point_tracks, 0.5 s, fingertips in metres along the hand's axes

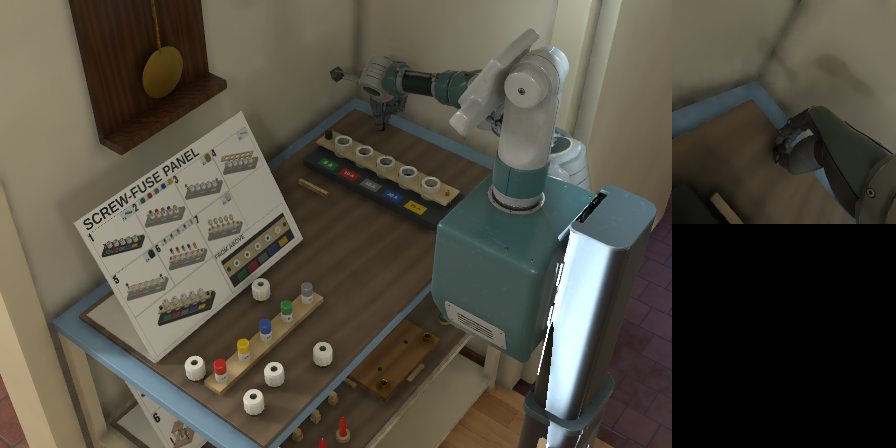R 109 -245 2171, -1 74 67, 31 -63 71, 10, tips 16 34 125, 24 57 125, 6 60 126, -10 40 59, -21 39 54. Base. Camera 1309, 0 -74 -67
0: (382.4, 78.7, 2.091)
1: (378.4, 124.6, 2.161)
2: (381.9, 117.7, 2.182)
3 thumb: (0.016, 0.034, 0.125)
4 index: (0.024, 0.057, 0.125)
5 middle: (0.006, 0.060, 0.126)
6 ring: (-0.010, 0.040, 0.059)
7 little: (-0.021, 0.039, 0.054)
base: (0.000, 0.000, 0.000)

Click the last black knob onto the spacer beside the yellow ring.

0: (389.2, 71.3, 2.043)
1: (385.5, 117.3, 2.116)
2: (387.9, 112.7, 2.130)
3 thumb: (0.016, 0.046, 0.121)
4 index: (0.023, 0.053, 0.124)
5 middle: (0.006, 0.053, 0.123)
6 ring: (-0.010, 0.042, 0.056)
7 little: (-0.021, 0.040, 0.052)
